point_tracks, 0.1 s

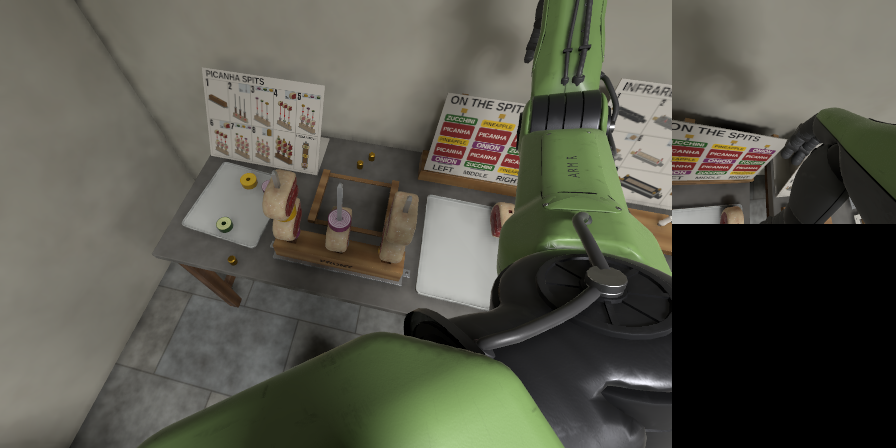R 400 -345 578, 5 67 74, 73 -53 43, 70, tips 15 4 125, 21 89 126, 5 90 126, -12 89 121. Base. Camera 853, 0 -50 -87
0: (572.3, -33.1, 0.489)
1: (528.6, 53.8, 0.558)
2: (548.5, 41.0, 0.597)
3: (0.015, 0.004, 0.125)
4: (0.021, 0.089, 0.126)
5: (0.005, 0.090, 0.126)
6: (-0.012, 0.089, 0.121)
base: (0.000, 0.000, 0.000)

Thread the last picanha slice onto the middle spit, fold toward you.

0: (562.8, -15.6, 0.510)
1: (521.7, 66.1, 0.580)
2: (541.3, 52.8, 0.618)
